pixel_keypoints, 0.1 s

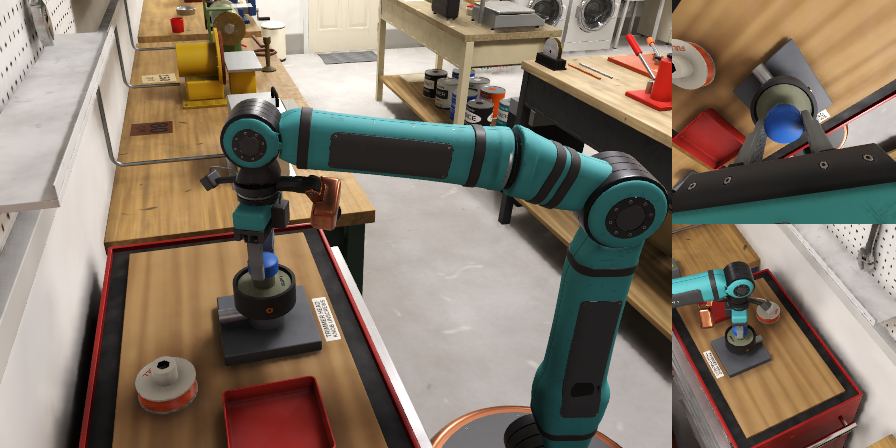R -119 63 948, 0 86 51, 18 -50 85, 48. Camera 687, 1 -86 -51

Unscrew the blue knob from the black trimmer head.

R421457498412572497439537499
